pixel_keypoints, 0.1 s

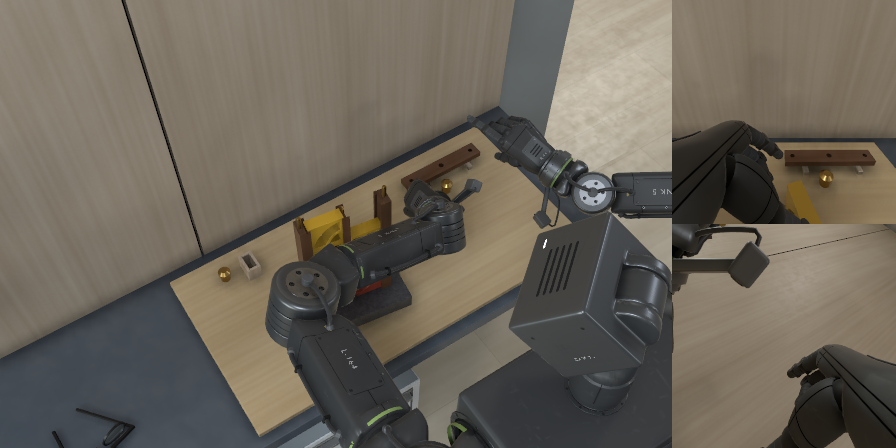R 253 -145 1418, -53 -29 79, -57 -57 -59, 61, tips 12 -11 103, 13 89 104, 5 36 62, -8 34 55, -18 33 50. L 186 -49 1501, 48 3 87, 74 51 -43, 50, tips 13 4 105, 12 -82 105, 6 -37 62, -9 -34 55, -18 -33 49. Base. Camera 1304, -5 -59 -80

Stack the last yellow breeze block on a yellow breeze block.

R699395500t500500500i501501500m500500500l500500500 L578466520619485520591457518t500499500i500502500m500500500r500500500l500500500 B500500500
